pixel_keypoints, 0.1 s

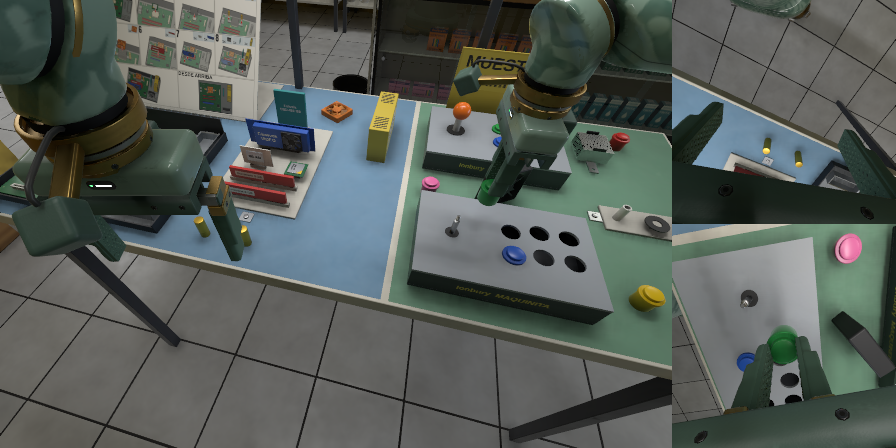R 233 -63 471, -1 62 78, 18 -77 61, 23. L -160 22 320, 0 63 77, -100 0 0, 110. Base. Camera 463, 0 -63 -77

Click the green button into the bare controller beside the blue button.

R729357506686474512682451497 L271384500272533500403532500 B500500500
